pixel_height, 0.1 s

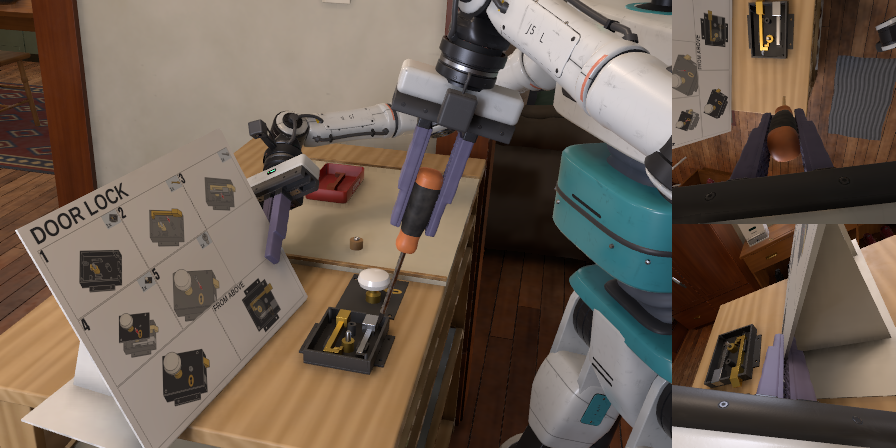R -91 523 1061, -6 48 -87, -80 50 33, 3. L 97 344 799, -24 97 2, 96 24 -10, 29. Base. Camera 610, 1 40 91, 100 -2 0

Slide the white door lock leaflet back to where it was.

R266247087500498500497 L414217266500500500473 B500500500
